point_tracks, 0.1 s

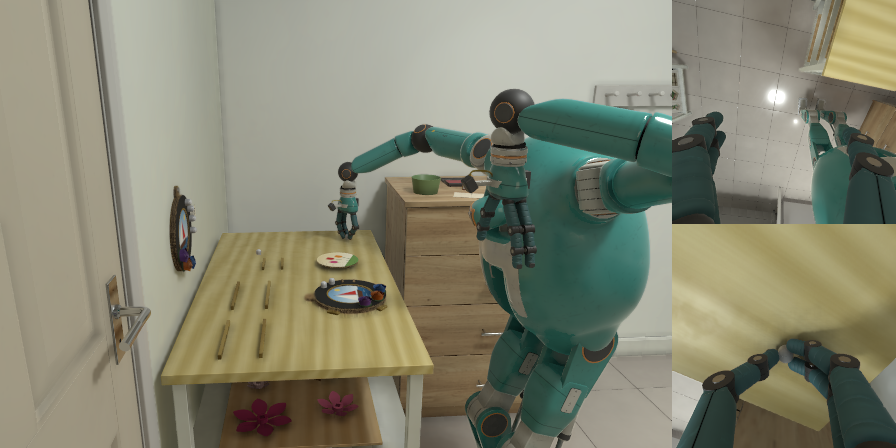R 43 39 1972, 0 96 28, -61 -22 76, 7, tips 0 -13 145, 12 11 146, -12 12 147. L 294 38 951, 1 96 28, -21 -28 94, 126, tips 0 75 145, 12 -74 147, -12 -74 147. Base. Camera 619, 0 -96 -28
0: (346.9, 202.1, 1.938)
1: (349.0, 234.6, 1.962)
2: (344.3, 232.8, 1.983)
3: (0.000, -0.013, 0.145)
4: (0.012, 0.011, 0.146)
5: (-0.012, 0.012, 0.147)
10: (505.7, 178.0, 0.916)
11: (480.9, 232.3, 1.019)
12: (522.6, 258.1, 0.882)
13: (0.000, 0.075, 0.145)
14: (0.012, -0.074, 0.147)
15: (-0.012, -0.074, 0.147)
base: (0.000, 0.000, 0.000)

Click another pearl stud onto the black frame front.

0: (347.0, 195.6, 1.925)
1: (348.4, 228.1, 1.952)
2: (345.0, 226.9, 1.967)
3: (0.000, -0.004, 0.141)
4: (0.012, 0.003, 0.143)
5: (-0.012, 0.004, 0.144)
10: (505.8, 178.1, 0.916)
11: (481.0, 232.4, 1.019)
12: (522.7, 258.2, 0.882)
